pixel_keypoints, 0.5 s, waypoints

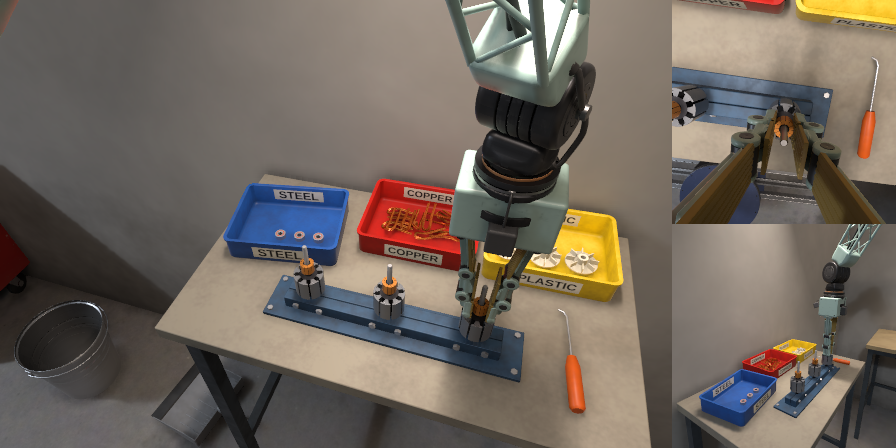R 215 117 702, 6 72 70, 94 19 -28, 20. Base. Camera 701, -6 -72 -69

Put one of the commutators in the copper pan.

R667471419645564425659569433 B500500500
